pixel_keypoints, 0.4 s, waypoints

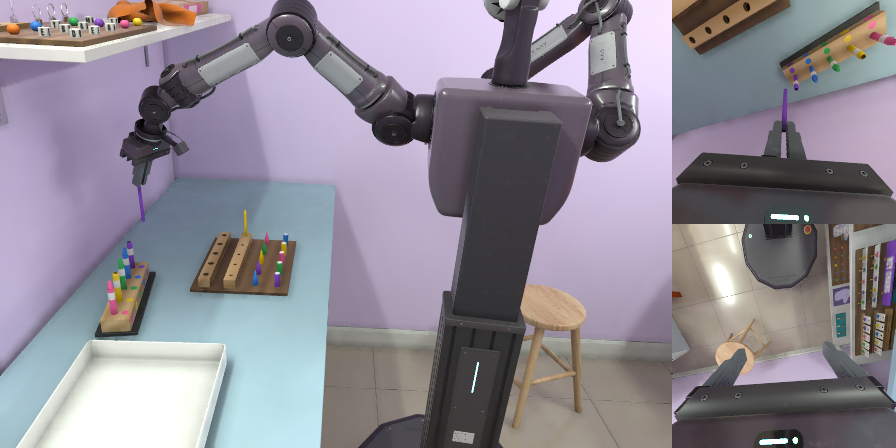R 396 -130 1498, -5 91 41, -99 -10 11, 110. L -475 -107 1257, -38 75 54, -45 36 -82, 6. Base. Camera 730, 5 -91 -42

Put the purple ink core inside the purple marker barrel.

R642371500658435500612428500 L310386501298449501303446497 B500500500
